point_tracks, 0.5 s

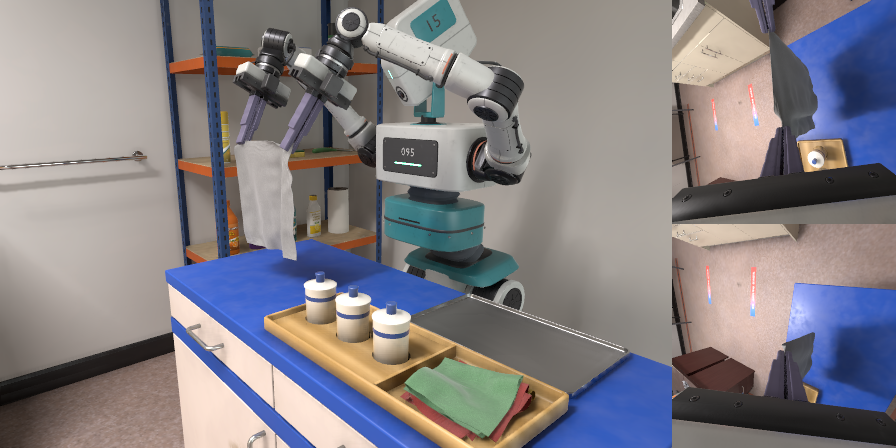R -213 -194 1133, -28 94 -19, 71 33 62, 2. L -94 -156 974, -49 86 10, 72 33 61, 2. Base. Camera 404, -1 -97 -24
0: (258.9, 93.1, 1.156)
1: (239.1, 137.1, 1.126)
2: (246.8, 141.3, 1.139)
10: (317.5, 90.8, 0.962)
11: (292.3, 146.9, 0.981)
12: (283.8, 142.2, 0.967)
base: (0.000, 0.000, 0.000)

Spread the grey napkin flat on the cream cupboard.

0: (234.8, 102.3, 1.123)
1: (210.2, 145.6, 1.088)
2: (217.6, 150.2, 1.100)
10: (290.8, 101.6, 0.928)
11: (260.6, 157.4, 0.940)
12: (252.5, 152.2, 0.928)
